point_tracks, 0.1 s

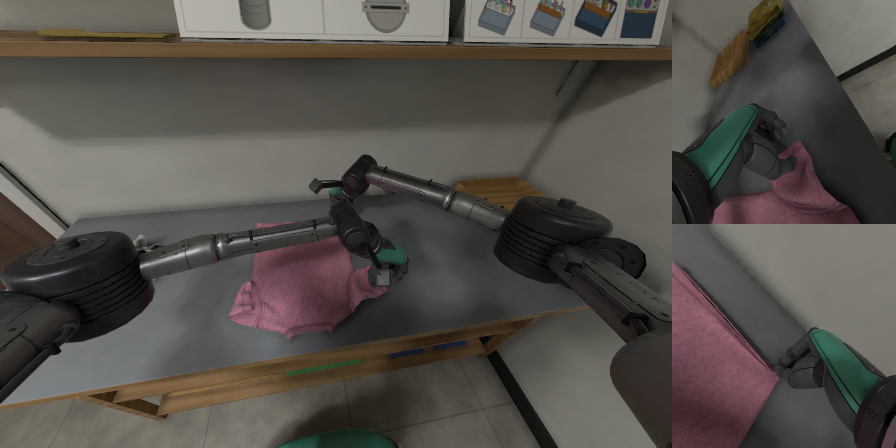R 6 -20 694, 0 79 62, -34 -58 74, 0, tips 12 44 124, 22 46 124, 5 54 126, -13 47 122, -28 48 109. L 114 133 530, -5 74 67, -93 21 -29, 36, tips 15 -22 124, 21 -72 125, 4 -72 125, -13 -72 122, -27 -75 109. Base. Head -9 34. Camera 1281, 2 -73 -68
0: (337.2, 181.7, 0.620)
1: (338.1, 218.5, 0.686)
2: (335.9, 214.8, 0.701)
3: (0.012, 0.044, 0.124)
4: (0.022, 0.046, 0.124)
5: (0.005, 0.054, 0.126)
6: (-0.013, 0.047, 0.122)
7: (-0.028, 0.048, 0.109)
10: (394.5, 244.8, 0.450)
11: (372.7, 282.4, 0.522)
12: (393.2, 275.8, 0.538)
13: (0.015, -0.022, 0.124)
14: (0.021, -0.072, 0.125)
15: (0.004, -0.072, 0.125)
16: (-0.013, -0.072, 0.122)
17: (-0.027, -0.075, 0.109)
base: (0.000, 0.000, 0.000)
head: (-0.151, 0.600)

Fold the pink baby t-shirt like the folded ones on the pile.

0: (337.1, 181.7, 0.620)
1: (338.1, 218.4, 0.686)
2: (335.8, 214.8, 0.701)
3: (0.020, 0.079, 0.104)
4: (0.018, 0.028, 0.115)
5: (0.005, 0.041, 0.120)
6: (-0.013, 0.048, 0.122)
7: (-0.027, 0.049, 0.109)
10: (394.3, 246.9, 0.454)
11: (372.7, 283.8, 0.527)
12: (393.1, 277.1, 0.543)
13: (0.015, -0.021, 0.124)
14: (0.021, -0.073, 0.125)
head: (-0.154, 0.600)
